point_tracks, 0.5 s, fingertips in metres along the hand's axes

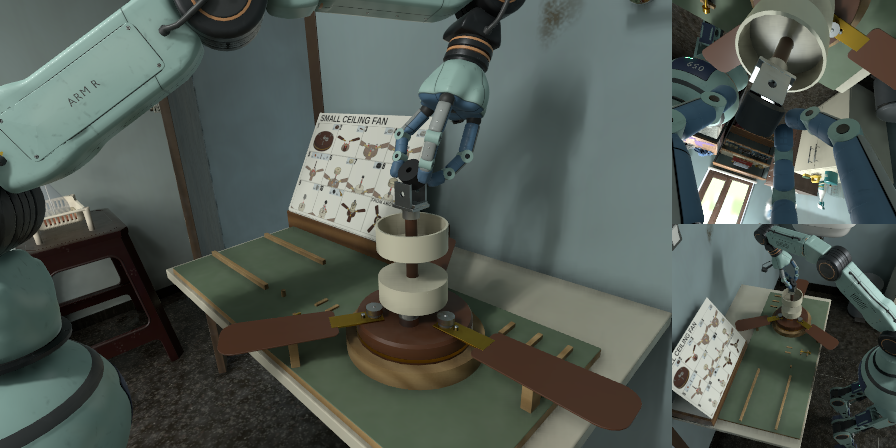R 123 -68 561, -32 95 2, 60 23 -76, 33, tips 0 -54 147, 8 5 146, -9 5 147. Base. Camera 1198, -8 -93 -35
0: (455.7, 87.7, 0.558)
1: (411.4, 170.1, 0.582)
2: (442.0, 175.4, 0.541)
3 thumb: (0.000, -0.054, 0.147)
4 index: (0.008, 0.005, 0.146)
5 middle: (-0.009, 0.005, 0.147)
base: (0.000, 0.000, 0.000)

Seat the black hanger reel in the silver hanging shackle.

0: (454.3, 88.1, 0.561)
1: (410.2, 169.9, 0.585)
2: (440.4, 175.2, 0.544)
4 index: (0.009, 0.005, 0.146)
